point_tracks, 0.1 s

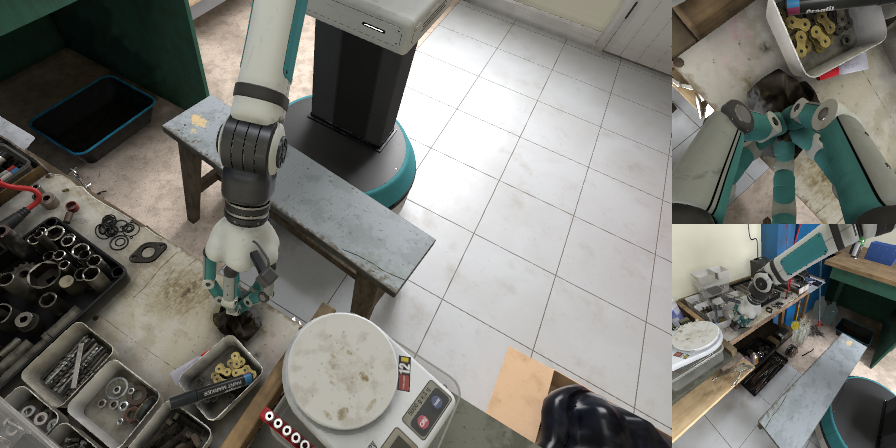R -150 121 598, -18 87 45, -88 -35 32, 3, tips 0 -7 142, 10 -5 144, 7 8 144, -6 9 144, -9 -5 144. Camera 1259, 9 -55 -83
0: (243.9, 234.7, 0.544)
1: (244.1, 304.5, 0.594)
2: (232.0, 298.3, 0.602)
3: (0.000, -0.007, 0.142)
4: (0.010, -0.005, 0.144)
5: (0.007, 0.008, 0.144)
6: (-0.006, 0.009, 0.144)
7: (-0.009, -0.005, 0.144)

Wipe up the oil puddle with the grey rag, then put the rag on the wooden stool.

0: (245.6, 240.6, 0.560)
1: (250.6, 310.7, 0.607)
2: (229.3, 299.7, 0.621)
3: (0.000, 0.012, 0.127)
4: (-0.021, 0.007, 0.116)
5: (-0.014, -0.019, 0.115)
6: (0.013, -0.019, 0.116)
7: (0.022, 0.008, 0.115)
